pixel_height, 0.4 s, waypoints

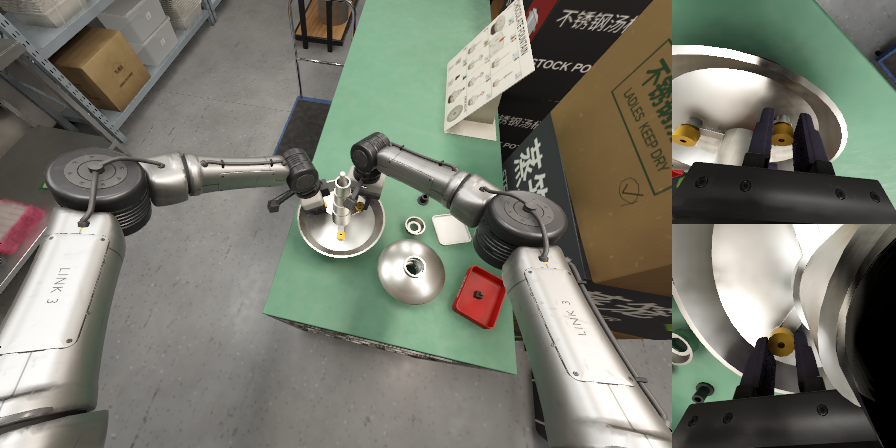R 73 630 373, -5 98 -18, -96 0 28, 23. L -52 629 359, 19 98 4, -24 0 97, 23. Base. Camera 718, 0 90 43, 100 0 0

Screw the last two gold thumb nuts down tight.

R363203088500596501477 L318201088500597500477 B500500500
